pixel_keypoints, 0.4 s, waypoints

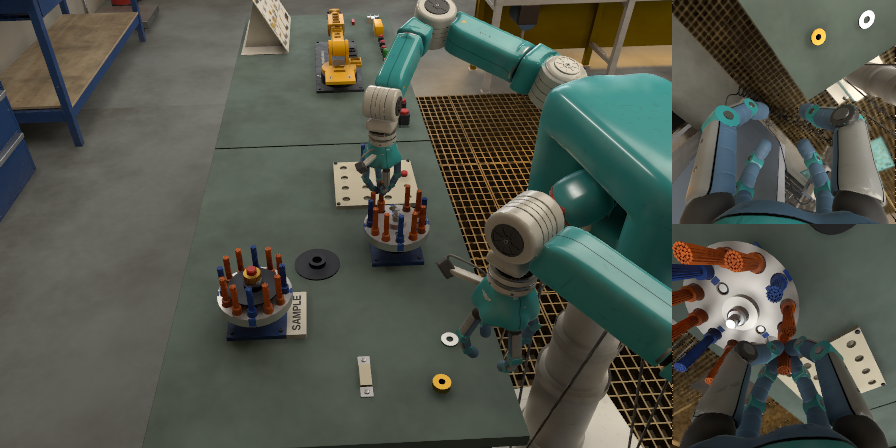R 105 -82 1310, 4 78 63, -19 -61 77, 6, tips 0 -9 123, 10 0 122, 0 10 123, -9 0 123. L 221 171 796, 1 78 62, -19 -61 77, 45, tips 0 29 123, 29 0 123, 0 -29 123, -29 0 123. Base. Camera 890, -2 -78 -62

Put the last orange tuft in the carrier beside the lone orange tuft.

R545384505546454506543447502t500509495i488500493m500486492r514500492 L671589500646653502667711498t500501500i500500501m500500501r500500501
